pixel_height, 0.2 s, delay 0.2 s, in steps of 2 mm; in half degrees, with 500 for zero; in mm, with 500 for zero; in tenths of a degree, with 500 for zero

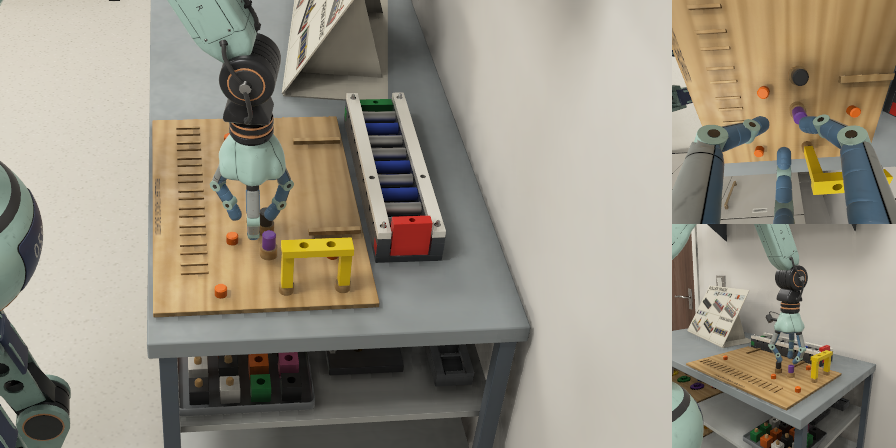R -59 1007 1247, 3 100 2, 90 -1 -43, 39, tips 0 -28 146, 24 14 146, -24 14 146. Base. Camera 1951, 4 63 78, 100 -6 0

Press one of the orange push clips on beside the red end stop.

R223263460501520499501i500500500m500501500 B500500500
